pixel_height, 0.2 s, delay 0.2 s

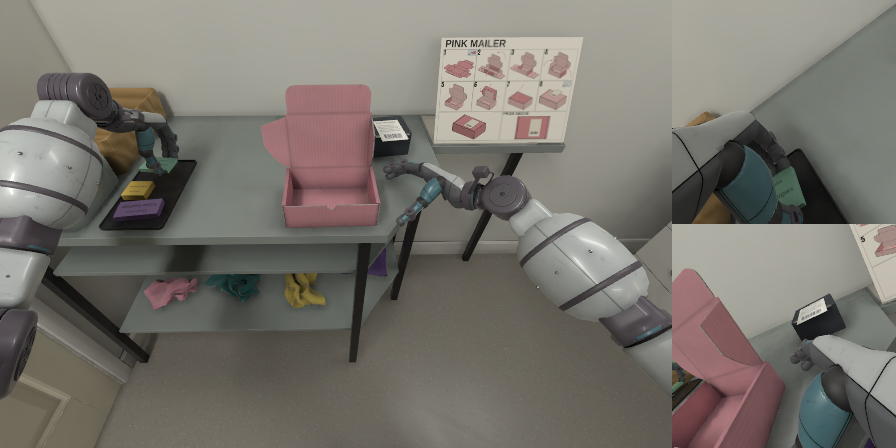R 139 494 580, -89 46 -3, -4 -1 100, 119, tips 21 -33 140, 30 149 141, 5 150 142. L -454 463 688, 0 100 2, -8 2 -100, 50, tips 21 -20 153, 29 -89 155, 6 -90 154. Base. Head 0 46. Camera 527, 0 72 70, 100 0 0

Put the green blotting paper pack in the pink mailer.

R391194033500500500500t501500500i500499501m500500500 L183159101500536500485t501487499i500508499m500504499 B500500500 E500499
